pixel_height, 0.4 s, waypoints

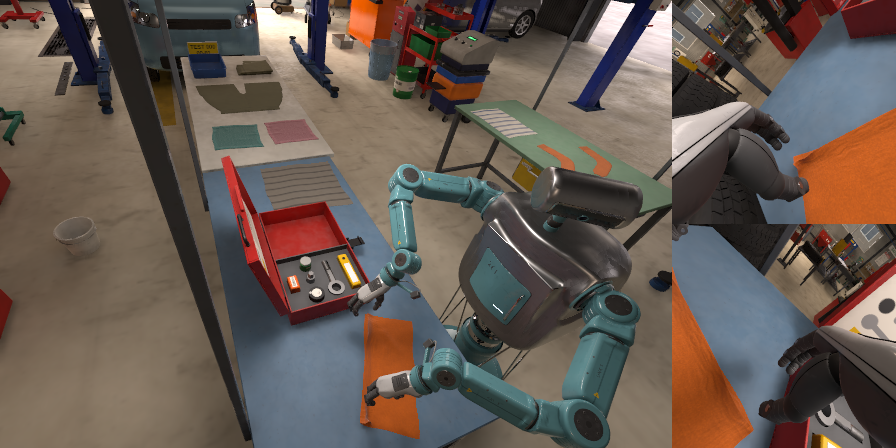R 183 925 587, 0 100 0, -95 0 -30, 52, tips 15 13 125, 21 81 125, 4 80 125. L 216 926 323, 0 100 0, 99 0 12, 53, tips 15 -13 124, 21 -81 125, 4 -80 125. Base. Camera 1030, 6 68 73, 100 -9 0

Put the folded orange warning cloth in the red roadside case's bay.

R363318110500449500501t500499499i500501500m500500500 L403381110500466500500t500500500i500499500m500500500 B500500500
